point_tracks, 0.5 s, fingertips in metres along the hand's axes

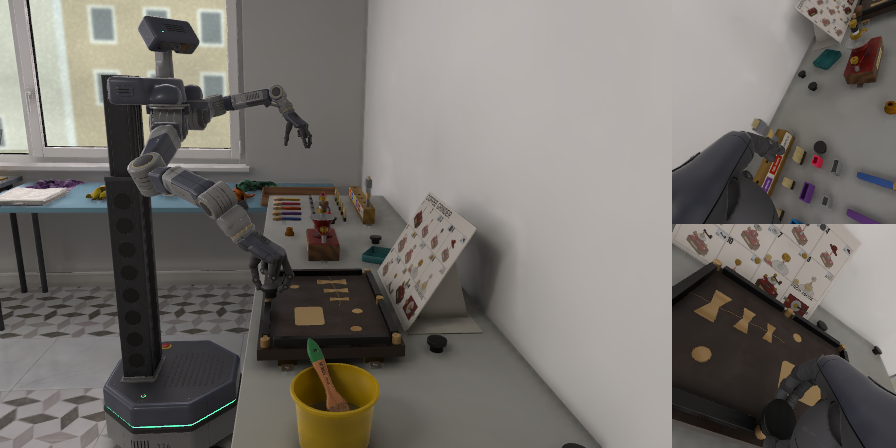R -155 146 1206, -1 96 27, 100 4 -9, 36, tips 15 20 124, 23 71 125, 6 71 125, -10 42 56, -22 42 51. L -170 -341 2176, -2 97 26, -82 -16 55, 96, tips 15 12 123, 24 -106 124, 6 -107 125, -10 -41 66, -22 -39 60. Base. Camera 555, 2 -96 -26
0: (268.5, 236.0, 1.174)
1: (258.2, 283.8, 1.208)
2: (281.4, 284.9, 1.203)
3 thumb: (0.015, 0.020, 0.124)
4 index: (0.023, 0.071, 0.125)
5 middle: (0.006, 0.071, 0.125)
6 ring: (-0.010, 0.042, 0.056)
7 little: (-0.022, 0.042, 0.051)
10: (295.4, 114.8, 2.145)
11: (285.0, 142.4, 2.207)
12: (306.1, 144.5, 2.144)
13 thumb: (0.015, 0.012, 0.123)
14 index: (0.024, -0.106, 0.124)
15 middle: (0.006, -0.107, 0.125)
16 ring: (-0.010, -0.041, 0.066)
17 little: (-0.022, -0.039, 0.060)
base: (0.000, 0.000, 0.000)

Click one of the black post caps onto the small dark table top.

0: (268.8, 238.8, 1.176)
1: (261.4, 286.6, 1.209)
2: (278.5, 287.4, 1.206)
3 thumb: (0.017, 0.048, 0.116)
4 index: (0.022, 0.057, 0.121)
5 middle: (0.006, 0.058, 0.120)
10: (295.4, 114.8, 2.145)
11: (285.0, 142.4, 2.208)
12: (306.1, 144.5, 2.144)
14 index: (0.024, -0.106, 0.125)
16 ring: (-0.010, -0.041, 0.065)
17 little: (-0.021, -0.039, 0.059)
